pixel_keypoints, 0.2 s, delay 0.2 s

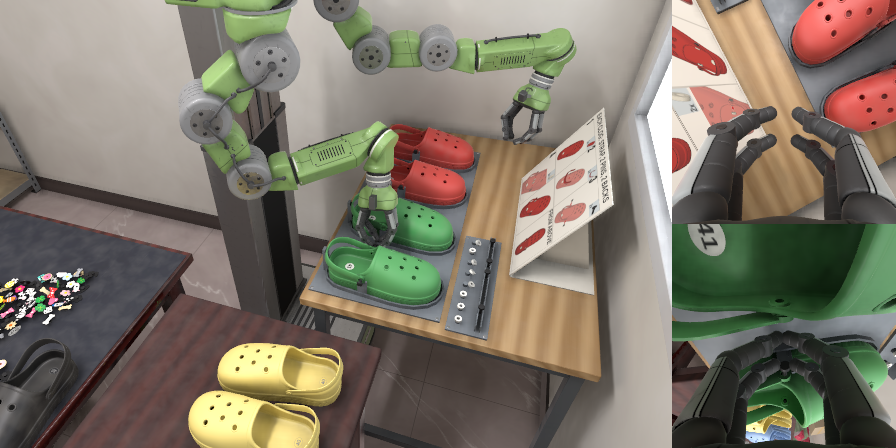R 106 42 1239, 3 92 39, 93 12 -34, 0, tips 18 -7 146, 18 6 146, -18 14 146, -18 -12 146. L 505 -245 1392, -26 84 48, -67 -52 53, 16, tips 18 16 147, 18 -16 146, -18 -16 147, -18 16 147. Base. Camera 898, -3 -75 -66

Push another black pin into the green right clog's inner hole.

R541458498536524497543526497t500502499i500496498m500496499r500505498 L695309500672367498681372502i500499500m500500500r500500500 B500500500
